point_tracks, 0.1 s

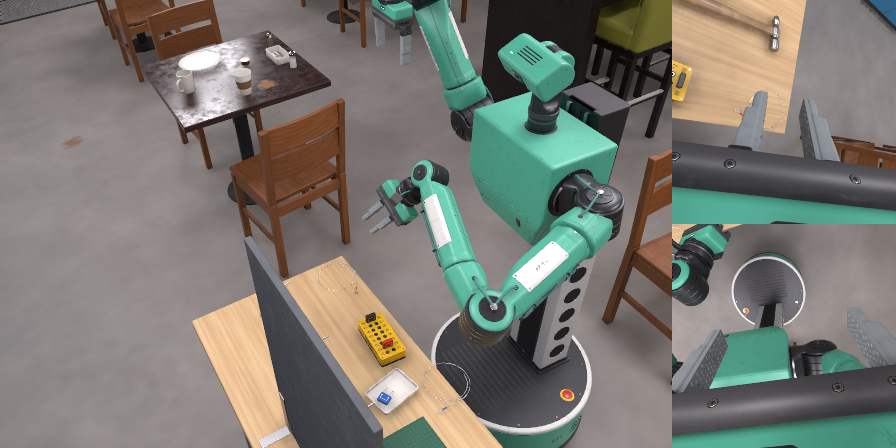R 135 -417 1432, 7 75 65, -42 -57 71, 110. L 92 -2 1556, -65 53 54, -47 -84 26, 30. Base. Camera 1363, -7 -75 -65
0: (390.9, -1.3, 1.353)
1: (404.8, 59.1, 1.386)
2: (378.6, 39.1, 1.478)
10: (403.1, 196.4, 1.492)
11: (365.5, 214.0, 1.563)
12: (374.8, 230.2, 1.550)
base: (0.000, 0.000, 0.000)

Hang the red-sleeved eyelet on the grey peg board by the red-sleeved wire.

0: (390.9, -1.3, 1.353)
1: (404.9, 59.1, 1.386)
2: (378.7, 39.1, 1.478)
10: (396.3, 203.2, 1.538)
11: (361.6, 224.1, 1.606)
12: (373.1, 238.4, 1.596)
